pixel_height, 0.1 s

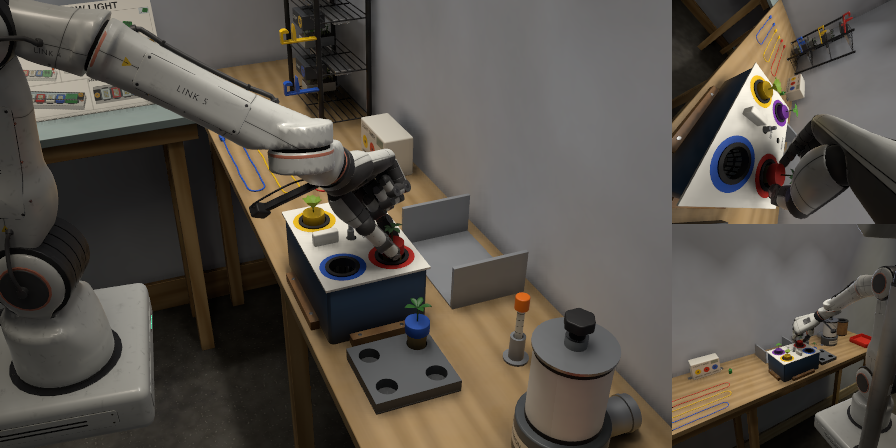R 64 653 1012, 54 84 -3, 4 1 100, 19, tips 21 37 176, 21 92 178, 10 63 89, -14 60 80, -31 59 72. Base. Camera 800, -2 52 85, 100 3 0

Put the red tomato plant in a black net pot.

R389242138500500500485t501508498i501492498m500500501r500500500l501500500
